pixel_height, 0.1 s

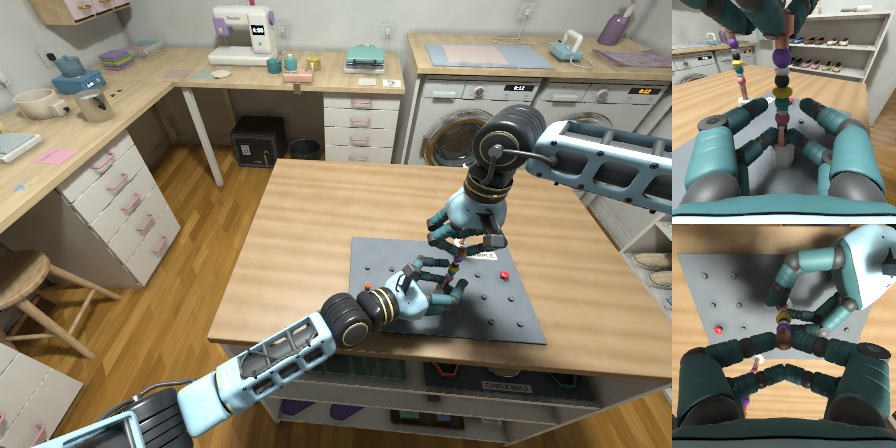R 217 412 335, 0 100 0, -100 0 7, 9, tips 18 -13 108, 19 13 108, -19 5 107, -19 -5 107. L 214 479 314, 90 11 42, 42 0 -91, 32, tips 19 24 131, 19 -24 131, -19 -13 129, -19 9 128. Base. Camera 562, 0 72 69, 100 0 0

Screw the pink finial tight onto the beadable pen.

R458248150500525500491t500511492i500482484m500485486r500515486 L447279083500500500499t500500500i500500500m500515493r500487493
